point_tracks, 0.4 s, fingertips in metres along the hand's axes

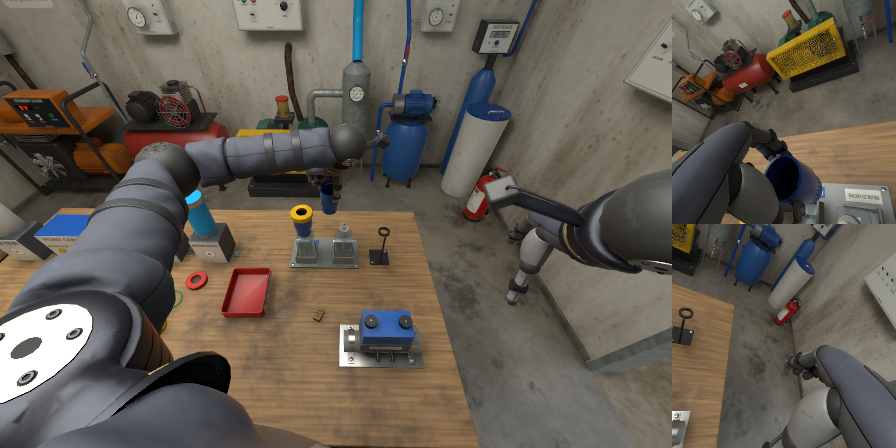R 271 62 385, 0 69 72, 47 -63 61, 96, tips 15 -12 123, 21 106 124, 4 106 125, -13 107 122, -28 104 102. L -18 -83 681, 0 69 72, 49 63 -60, 44, tips 15 -16 124, 24 -76 125, 6 -76 125, -10 -42 56, -22 -42 51. Base. Camera 667, 0 -69 -72
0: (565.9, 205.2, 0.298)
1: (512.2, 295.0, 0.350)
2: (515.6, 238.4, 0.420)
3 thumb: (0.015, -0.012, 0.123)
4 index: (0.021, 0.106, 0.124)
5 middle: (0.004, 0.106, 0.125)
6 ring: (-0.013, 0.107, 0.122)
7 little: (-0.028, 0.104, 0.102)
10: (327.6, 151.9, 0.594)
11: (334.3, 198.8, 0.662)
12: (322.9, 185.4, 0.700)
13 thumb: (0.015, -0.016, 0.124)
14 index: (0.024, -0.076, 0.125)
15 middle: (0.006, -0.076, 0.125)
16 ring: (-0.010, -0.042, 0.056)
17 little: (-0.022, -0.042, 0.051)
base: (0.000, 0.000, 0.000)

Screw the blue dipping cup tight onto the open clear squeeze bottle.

0: (566.0, 205.2, 0.298)
1: (512.2, 295.0, 0.350)
2: (515.7, 238.3, 0.420)
10: (344.4, 160.5, 0.567)
11: (347.3, 207.3, 0.637)
12: (339.6, 195.5, 0.669)
13 thumb: (0.016, -0.038, 0.120)
14 index: (0.023, -0.065, 0.123)
15 middle: (0.006, -0.066, 0.122)
16 ring: (-0.011, -0.043, 0.056)
